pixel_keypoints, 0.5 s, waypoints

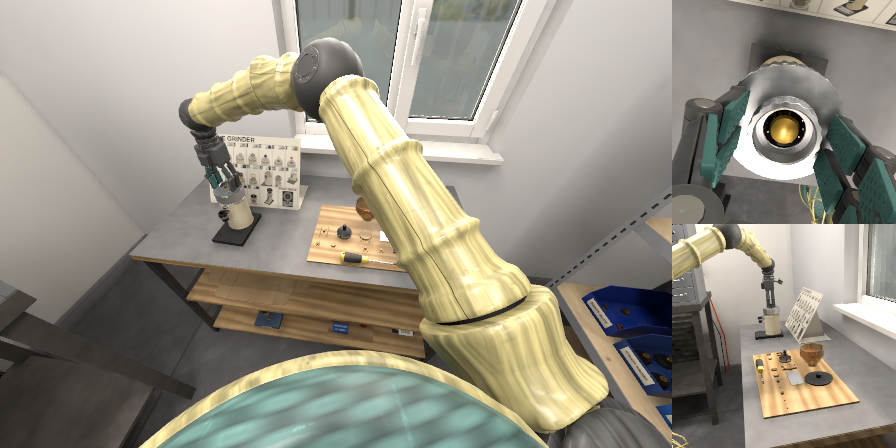R -395 -146 802, 1 71 70, 96 18 -19, 64. Camera 665, 0 -71 -70

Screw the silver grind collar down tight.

R376391501379445462401431537
